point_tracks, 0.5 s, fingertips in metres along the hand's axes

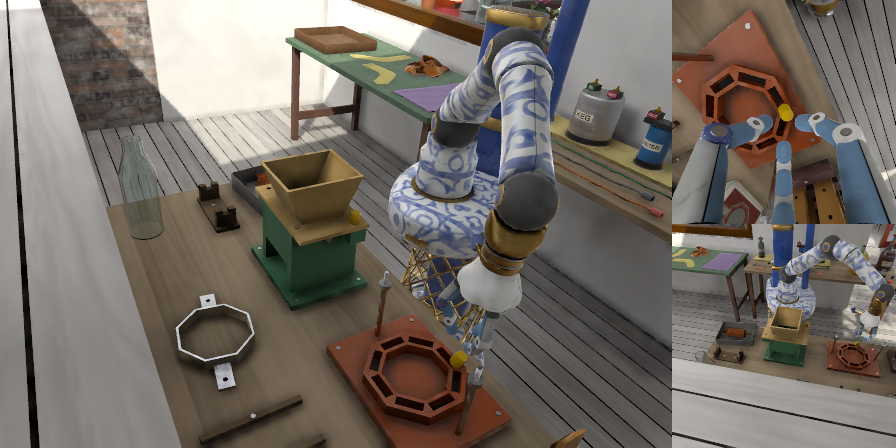R 206 172 768, -14 80 58, 85 40 -35, 30, tips 0 -23 147, 20 11 147, -19 11 146. Camera 663, 6 -83 -55
0: (491.7, 276.8, 0.698)
1: (451.9, 325.8, 0.776)
2: (481.7, 341.0, 0.759)
3 thumb: (0.000, -0.023, 0.147)
4 index: (0.020, 0.011, 0.147)
5 middle: (-0.019, 0.011, 0.146)

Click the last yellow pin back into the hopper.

0: (485.6, 292.7, 0.716)
1: (448.1, 340.4, 0.793)
2: (477.4, 354.3, 0.777)
3 thumb: (0.000, -0.021, 0.147)
4 index: (0.019, 0.012, 0.147)
